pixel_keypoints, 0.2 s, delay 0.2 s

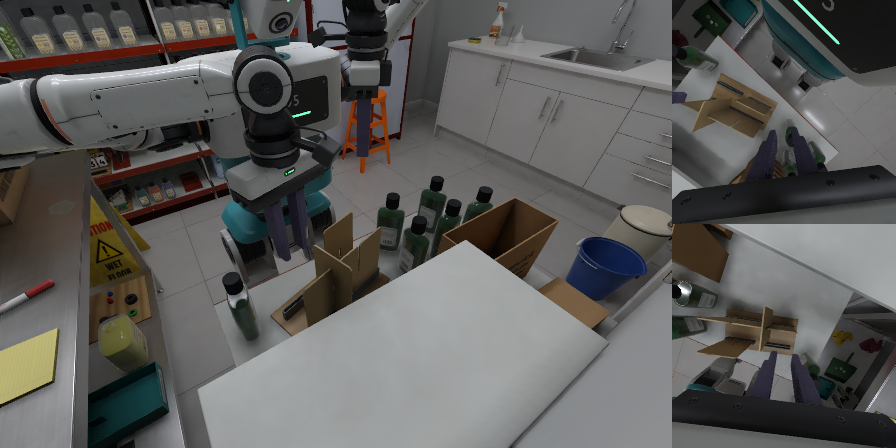R -73 37 500, 3 76 65, -67 50 -55, 26. L 56 -161 622, 3 75 66, 10 -66 75, 26. Base. Camera 586, -2 -76 -65

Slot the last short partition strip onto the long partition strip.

R373451479407530483382553482 L513353496507430494517446497 B500500500
